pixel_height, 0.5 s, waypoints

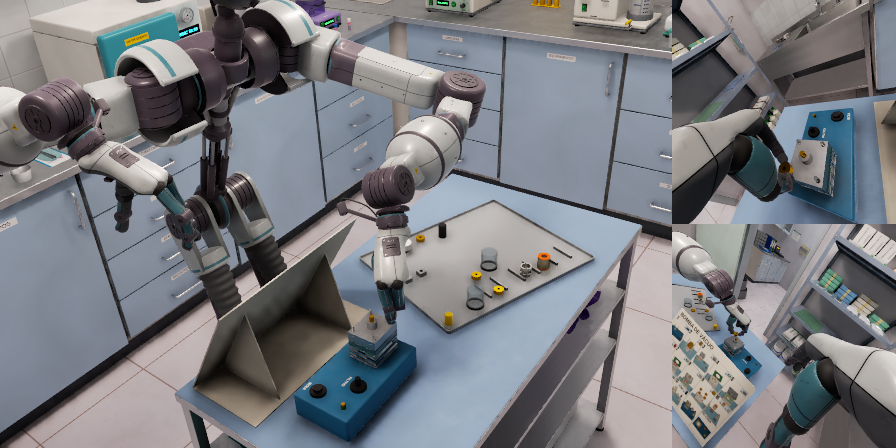R -363 611 1003, 0 100 1, 93 0 -37, 119, tips 21 -14 152, 30 130 154, 6 130 155. L 34 908 1109, 1 100 -1, -4 1 100, 7, tips 22 -40 153, 24 -79 154, 9 -55 79. Base. Camera 1075, -5 53 85, 100 8 0

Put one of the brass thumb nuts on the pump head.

R155228465t500500500i500500500m500500500 L390312158500500500493t501492498i501507498m500500500 B500500500
